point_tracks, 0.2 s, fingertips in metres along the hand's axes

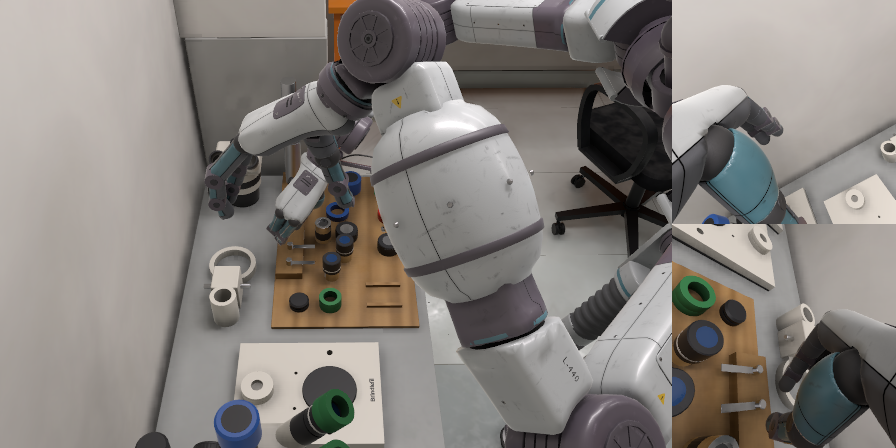R -96 14 1358, -28 53 80, -57 58 -59, 15, tips 22 32 153, 23 80 154, 8 54 92. L -61 -33 811, 0 71 70, 100 -1 0, 119, tips 22 14 152, 30 -130 154, 6 -130 154. Base. Camera 1893, 0 -71 -70
0: (302.1, 196.6, 1.262)
1: (293.0, 224.8, 1.368)
2: (282.5, 234.9, 1.348)
3 thumb: (0.022, 0.032, 0.153)
4 index: (0.023, 0.080, 0.154)
5 middle: (0.008, 0.054, 0.092)
10: (278.6, 114.0, 0.727)
11: (341.8, 195.1, 0.811)
12: (227.6, 196.0, 0.810)
13 thumb: (0.022, 0.014, 0.152)
14 index: (0.030, -0.130, 0.154)
15 middle: (0.006, -0.130, 0.154)
base: (0.000, 0.000, 0.000)

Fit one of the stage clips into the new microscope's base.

0: (302.1, 197.4, 1.264)
1: (293.1, 225.5, 1.370)
2: (282.6, 235.6, 1.349)
4 index: (0.023, 0.081, 0.154)
5 middle: (0.009, 0.054, 0.093)
10: (278.8, 114.1, 0.727)
11: (341.9, 195.2, 0.811)
12: (227.8, 196.0, 0.811)
